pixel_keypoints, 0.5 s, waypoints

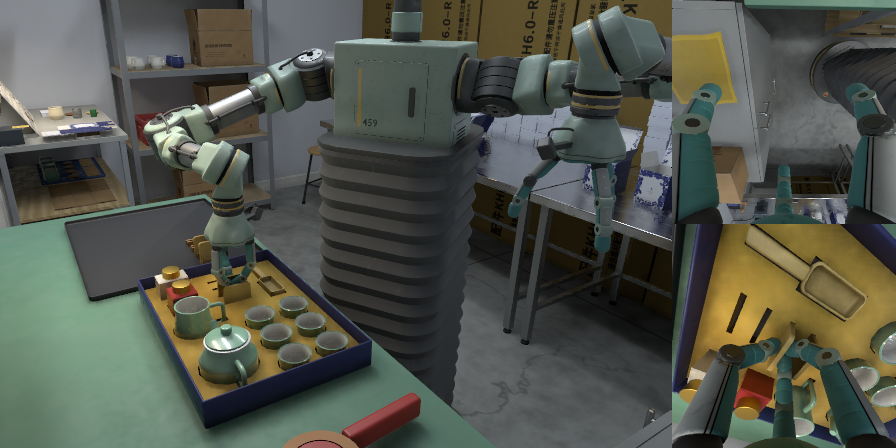R -209 113 1050, -3 92 39, 53 34 -78, 2, tips 0 -13 146, 5 4 145, -6 4 145. L 343 -8 755, 0 93 38, -88 -18 43, 142, tips 0 82 147, 71 -41 147, -71 -41 147. Base. Camera 1456, 0 -93 -38

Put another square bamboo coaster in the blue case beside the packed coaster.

R393504502394581504399590499t500498500i501501500m499501500 L750368500677476500798506500 B500500500
